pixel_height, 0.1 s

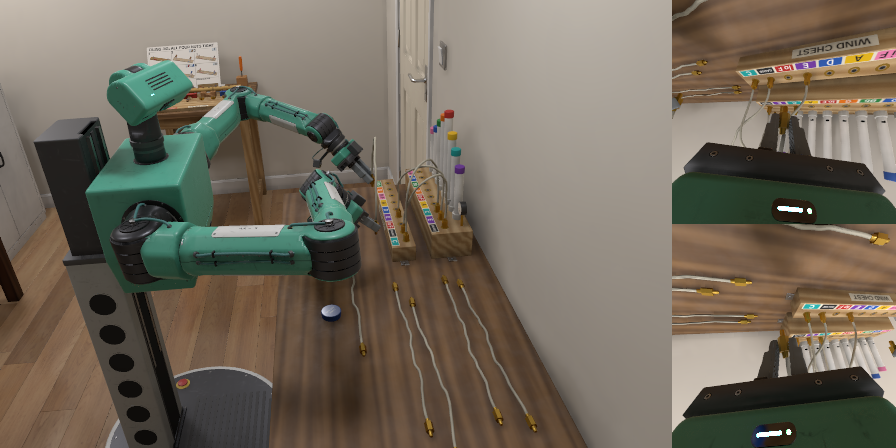R 53 747 1319, 65 70 29, -39 -1 92, 15. L 57 721 1565, 66 70 -27, 38 -1 92, 15. Base. Camera 921, -3 49 87, 100 6 0

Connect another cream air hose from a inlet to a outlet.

R372224174500500500485 L369177200500500500485 B499553500
